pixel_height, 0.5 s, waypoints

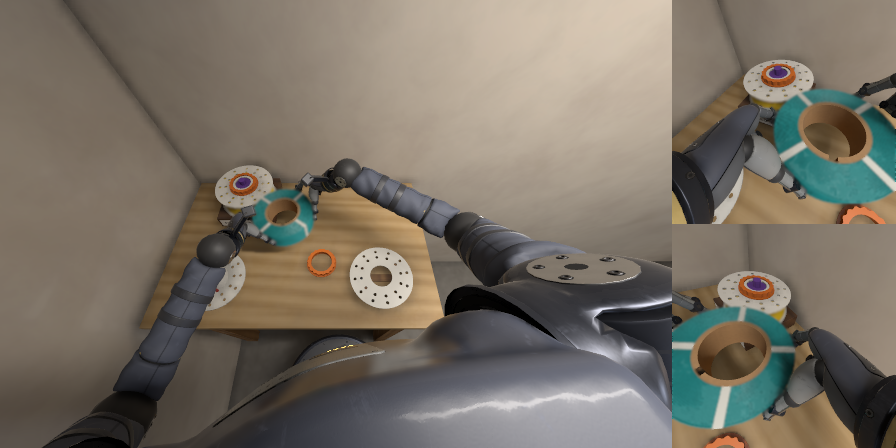R -101 586 450, -32 92 -23, -52 3 85, 96, tips 12 -15 122, 24 108 123, 6 106 125, -10 40 66, -21 39 60. L -226 588 359, 43 84 33, 65 -4 -76, 96, tips 13 17 121, 23 -109 123, 6 -106 125, -10 -40 66, -21 -39 59. Base. Head -20 57. Camera 714, 0 84 54, 100 0 0

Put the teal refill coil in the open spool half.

R263219142500479502496t516510503i506483505m500500500r500500499l500500500 L226247141501481499498t520476505i506520506m500500500r500500500l500500500 B500500500
